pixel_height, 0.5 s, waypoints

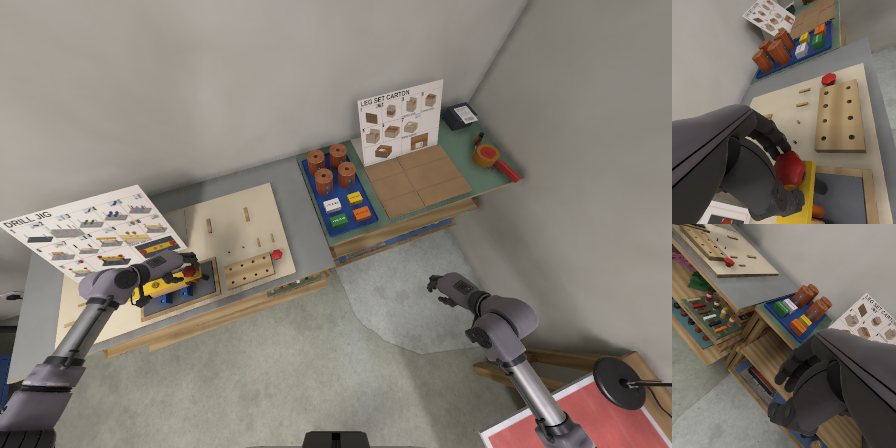R 319 740 90, 0 100 0, -57 0 82, 22, tips 15 29 124, 22 66 126, 5 65 125, -11 40 66, -27 38 60. L -510 773 167, -1 100 -1, -56 -2 -83, 45, tips 15 -17 124, 23 -77 125, 5 -77 125, -11 -40 66, -27 -37 59. Base. Head 0 66. Camera 928, 0 91 41, 100 0 0

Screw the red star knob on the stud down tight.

R436292187500500500499t500501500i500501500m500500500r500500500l500500499 L187270155502402500501t500500500i500500500m500499500r500500500l500500500 B500500500
